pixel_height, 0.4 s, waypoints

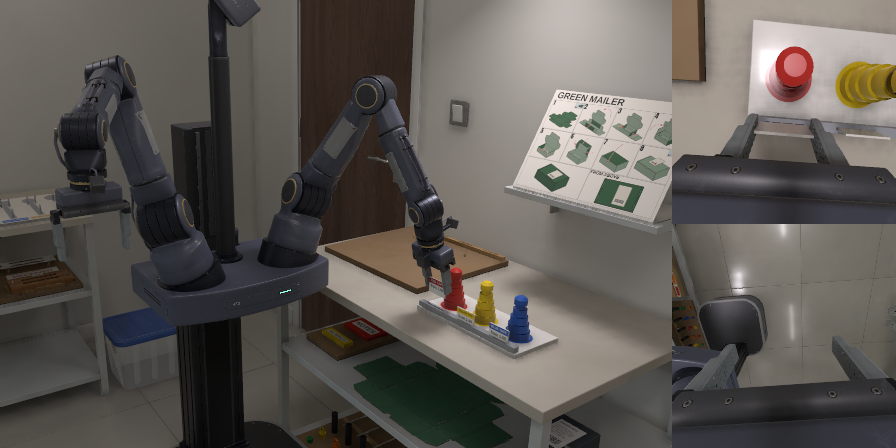R -456 428 1206, 0 100 0, -81 0 -59, 110. L 276 670 1629, 22 96 16, 57 1 -82, 59. Base. Camera 754, 0 30 96, 100 -1 0

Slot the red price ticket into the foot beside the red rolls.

R094247326 L435292064499500500492 B500500500
